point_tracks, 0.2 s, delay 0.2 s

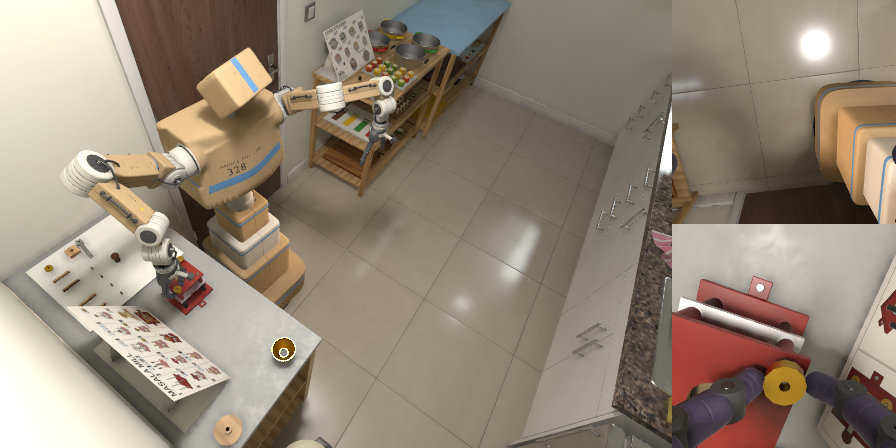R -522 212 1231, -10 60 80, -30 74 -60, 23, tips 0 -20 147, 0 20 147. L 153 -292 1565, -10 60 79, -63 57 -52, 126, tips 0 75 146, 0 -74 147. Base. Camera 1305, 10 -60 -79
0: (167.0, 269.4, 1.136)
1: (179.9, 282.0, 1.244)
2: (172.6, 293.2, 1.218)
3: (0.000, -0.020, 0.147)
4: (0.000, 0.020, 0.147)
10: (377.1, 130.4, 1.470)
11: (361.1, 161.8, 1.528)
12: (381.5, 145.1, 1.603)
13: (0.000, 0.075, 0.146)
14: (0.000, -0.074, 0.147)
base: (0.000, 0.000, 0.000)

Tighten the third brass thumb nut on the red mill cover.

0: (166.9, 269.5, 1.136)
1: (179.9, 286.3, 1.235)
2: (172.1, 289.1, 1.227)
3: (0.000, -0.009, 0.143)
4: (0.000, 0.006, 0.142)
10: (377.2, 130.4, 1.470)
11: (361.1, 161.8, 1.528)
12: (381.5, 145.0, 1.603)
